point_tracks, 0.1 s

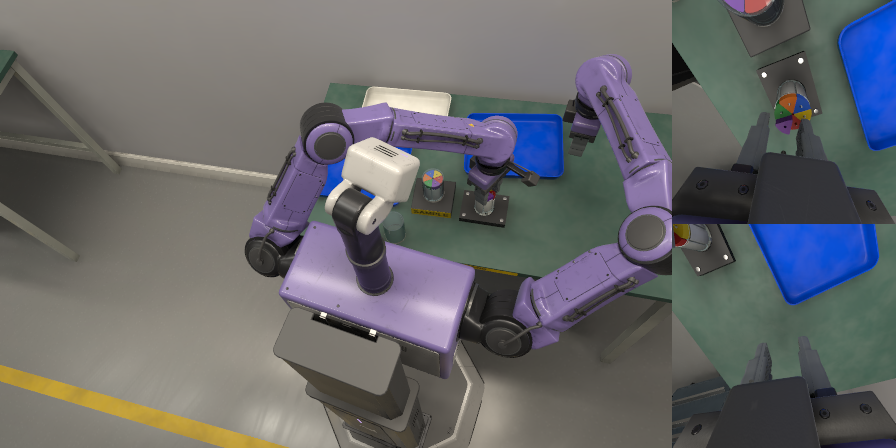R 526 -177 1194, 17 44 88, 40 -85 35, 34. L 348 -72 1263, 17 45 88, 71 -67 20, 34. Base. Camera 1257, -17 -44 -88
0: (590.9, 106.9, 1.088)
1: (574.6, 151.5, 1.185)
2: (580.7, 131.7, 1.203)
10: (490.6, 163.1, 1.157)
11: (494.3, 183.8, 1.268)
12: (478.9, 199.3, 1.257)
base: (0.000, 0.000, 0.000)

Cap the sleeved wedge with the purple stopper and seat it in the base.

10: (490.3, 165.3, 1.163)
11: (493.8, 185.5, 1.274)
12: (478.8, 201.2, 1.263)
